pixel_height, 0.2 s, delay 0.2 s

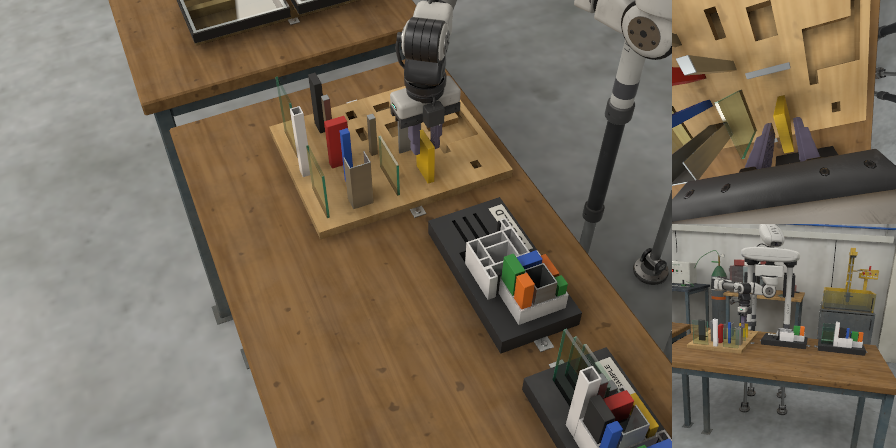R 78 995 1074, 0 100 0, 94 0 34, 27. Base. Camera 1071, -6 74 67, 100 8 0

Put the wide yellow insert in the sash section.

R424142076500500500473
